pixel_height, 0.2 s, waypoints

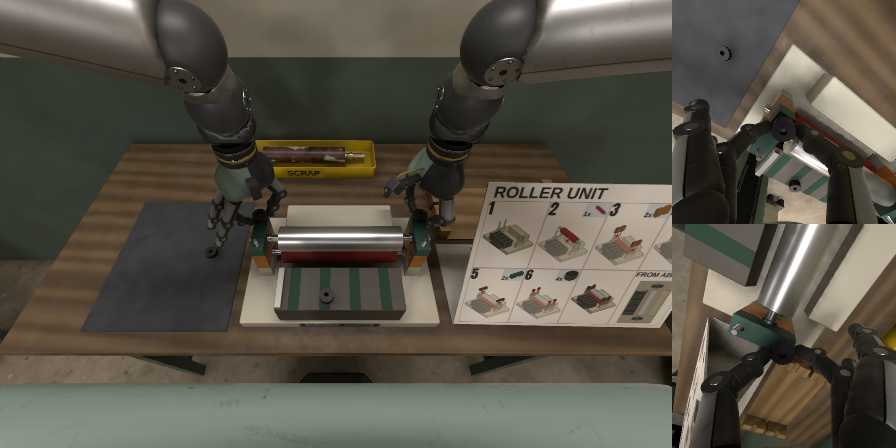R 164 425 320, 0 100 -1, -51 1 86, 24, tips 0 -23 144, 23 78 145, 0 19 146, -23 78 146. L -147 425 318, -1 100 0, 86 1 52, 24, tips 0 21 145, 23 -87 141, 0 -21 147, -23 -87 141. Base. Head 0 55. Camera 558, 0 82 57, 100 0 0

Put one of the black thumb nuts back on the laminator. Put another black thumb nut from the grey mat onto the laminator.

R420212137500450500509t500495500i500509495m500507500r500509495 L258213135500450500509t500507500i500495497m500494500r500495496 B500500500
